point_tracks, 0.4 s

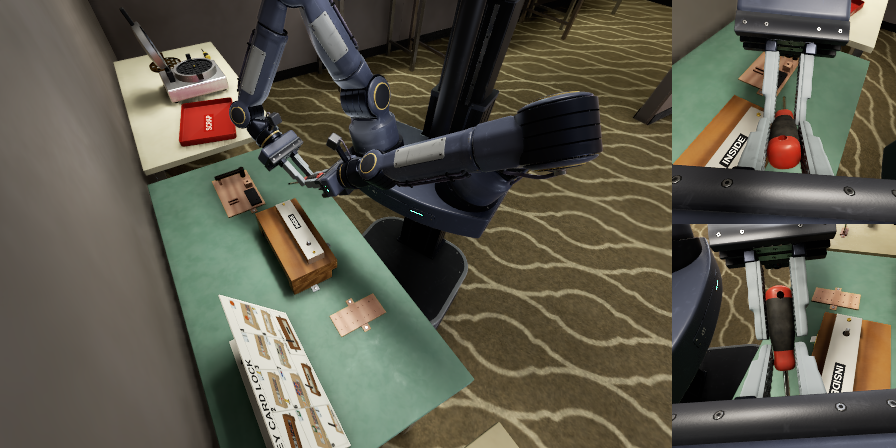R -79 -121 874, 67 74 6, -61 61 -51, 21. L -55 -113 855, -65 -1 76, 61 -61 51, 27. Base. Camera 783, -1 -65 -76
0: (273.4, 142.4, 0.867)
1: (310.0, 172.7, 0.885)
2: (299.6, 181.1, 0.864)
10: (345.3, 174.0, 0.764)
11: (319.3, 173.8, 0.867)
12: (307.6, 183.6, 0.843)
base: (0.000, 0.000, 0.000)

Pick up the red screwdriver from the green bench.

0: (273.5, 142.3, 0.866)
1: (312.5, 170.7, 0.890)
2: (297.1, 183.2, 0.859)
10: (345.3, 174.4, 0.764)
11: (316.1, 176.7, 0.860)
12: (310.8, 181.2, 0.849)
